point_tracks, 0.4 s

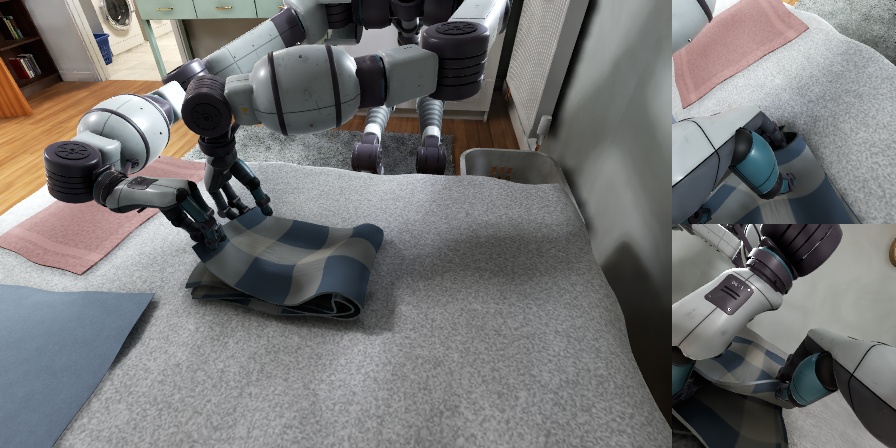R -229 25 686, 55 73 41, 78 -29 -55, 0, tips 22 47 154, 31 66 156, 6 63 154. L -175 -26 815, 55 73 40, 76 -24 -61, 39, tips 21 -28 153, 29 -87 155, 6 -88 154. Camera 544, -5 -77 -63
0: (161.0, 186.5, 0.637)
1: (206.5, 238.2, 0.692)
2: (213.0, 235.3, 0.681)
3: (0.022, 0.047, 0.154)
4: (0.031, 0.066, 0.156)
5: (0.006, 0.063, 0.154)
10: (217.1, 167.4, 0.767)
11: (263.3, 207.5, 0.797)
12: (246.3, 214.5, 0.833)
13: (0.021, -0.028, 0.153)
14: (0.029, -0.087, 0.155)
15: (0.006, -0.088, 0.154)

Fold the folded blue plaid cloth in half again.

0: (161.0, 186.5, 0.637)
1: (206.5, 238.2, 0.692)
2: (213.1, 235.3, 0.681)
3: (0.024, 0.070, 0.147)
4: (0.029, 0.050, 0.150)
5: (0.007, 0.059, 0.151)
10: (214.9, 167.6, 0.769)
11: (259.0, 208.5, 0.803)
12: (246.1, 213.8, 0.830)
13: (0.021, -0.035, 0.153)
14: (0.029, -0.079, 0.155)
15: (0.006, -0.080, 0.154)
